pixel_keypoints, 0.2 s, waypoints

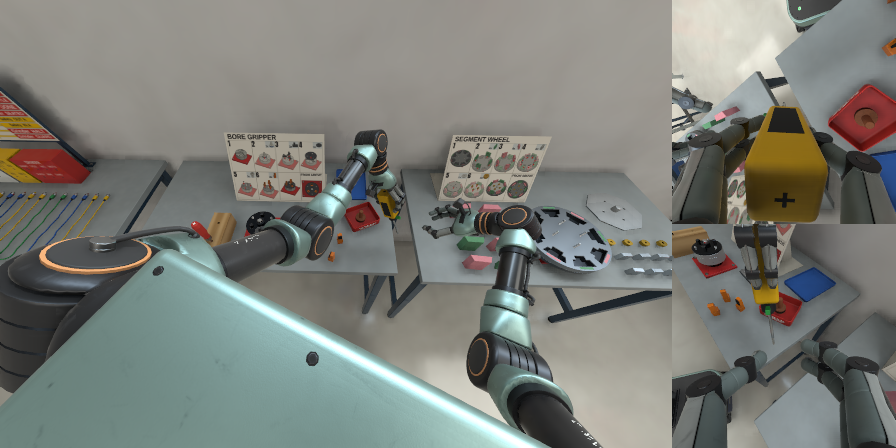R 309 -8 727, -52 -4 85, 61 -71 34, 37, tips 0 -27 145, 12 26 147, -12 26 147. L 182 -63 764, 37 67 65, -72 -23 65, 36, tips 0 27 145, 12 -26 146, -12 -26 146. Base. Camera 829, 0 -55 -83

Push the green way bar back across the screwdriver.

R618489541579494538586480532t500500500i500499500m500500500 L546428505550468498560471510t500474490i500522493m500519494 B500500500
